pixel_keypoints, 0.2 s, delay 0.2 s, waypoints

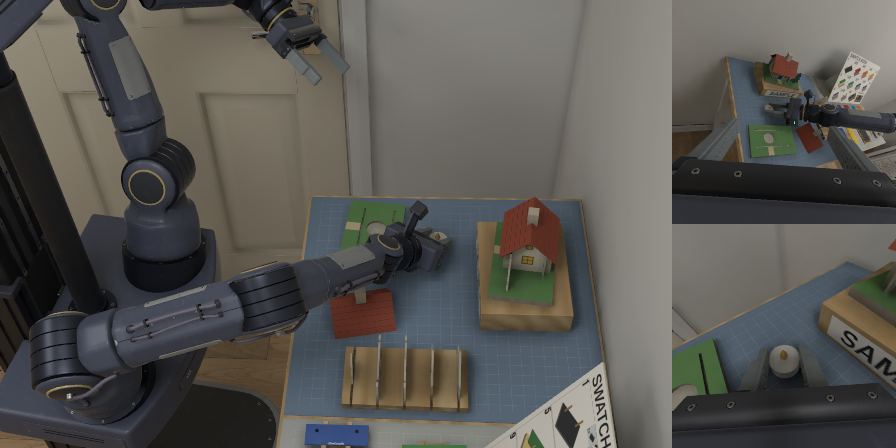R 195 27 1743, 54 -15 83, 79 42 -45, 36. L -13 -284 1679, 68 73 -7, -43 31 -84, 110. Base. Camera 2136, -6 -68 -74

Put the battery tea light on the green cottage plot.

R565525493585502493605517495 L449203500476281500507263500 B500500500
